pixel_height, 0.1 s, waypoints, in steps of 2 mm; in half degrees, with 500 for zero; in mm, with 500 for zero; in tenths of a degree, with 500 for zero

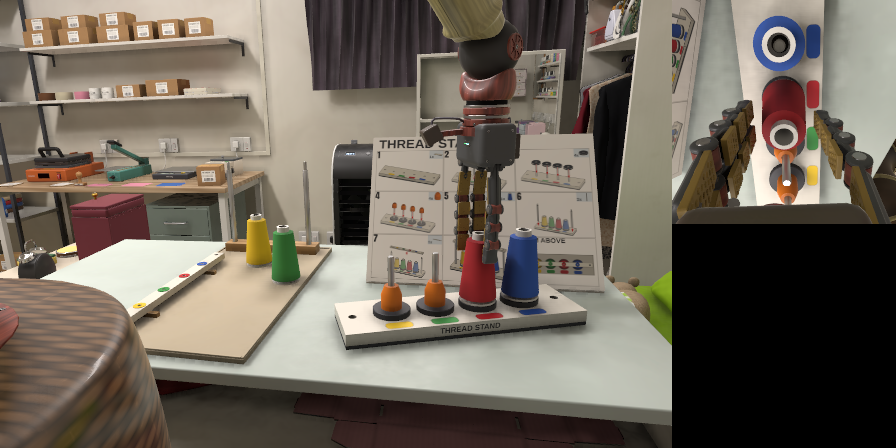R 211 217 691, -1 100 0, 14 0 -99, 58. Base. Camera 1142, -1 25 97, 100 3 0

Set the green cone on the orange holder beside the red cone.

R476222478500500500500 B501499500
